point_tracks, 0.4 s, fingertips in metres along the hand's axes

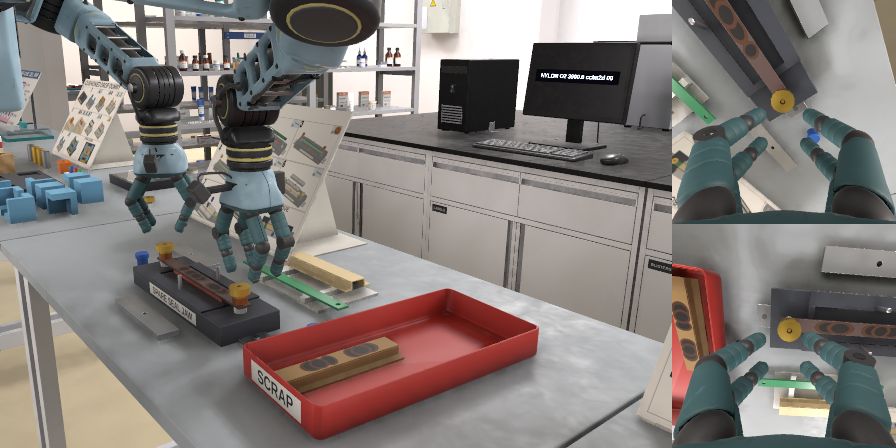R -113 55 870, 0 97 26, -68 -19 71, 36, tips 18 -26 131, 19 26 131, -19 26 131, -19 -26 131. L -286 -4 1069, 0 96 27, -100 1 -7, 37, tips 19 27 131, 19 -26 131, -19 -27 131, -19 27 131. Base. Camera 1232, 0 -96 -27
0: (249.3, 176.8, 0.839)
1: (264.6, 268.4, 0.850)
2: (240.4, 258.8, 0.890)
3 thumb: (0.018, -0.026, 0.131)
4 index: (0.019, 0.026, 0.131)
5 middle: (-0.019, 0.026, 0.131)
6 ring: (-0.019, -0.026, 0.131)
10: (159.1, 149.3, 1.036)
11: (146.8, 220.7, 1.067)
12: (181.4, 220.3, 1.071)
13 thumb: (0.019, 0.027, 0.131)
14 index: (0.019, -0.026, 0.131)
15 middle: (-0.019, -0.027, 0.131)
16 ring: (-0.019, 0.027, 0.131)
base: (0.000, 0.000, 0.000)

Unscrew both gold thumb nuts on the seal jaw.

0: (247.6, 195.3, 0.850)
1: (262.6, 285.5, 0.862)
2: (238.5, 274.9, 0.901)
10: (165.1, 167.0, 1.038)
11: (155.1, 236.0, 1.079)
12: (185.1, 239.1, 1.062)
13 thumb: (0.019, 0.027, 0.130)
